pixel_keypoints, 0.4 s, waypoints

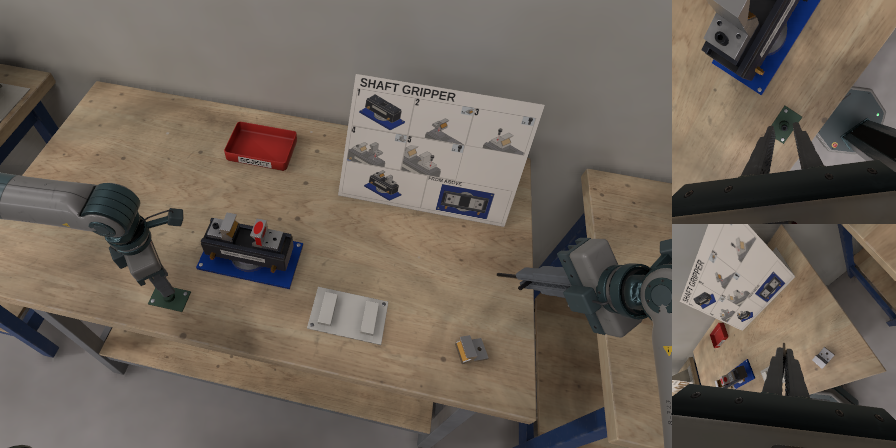R 320 90 767, -30 3 95, 46 88 12, 5. L -356 120 954, 1 55 83, 49 72 -49, 34. Base. Camera 941, 3 -56 -83

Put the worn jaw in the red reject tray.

R748590500688571500692587500 L307478453343553440344512460 B500500500
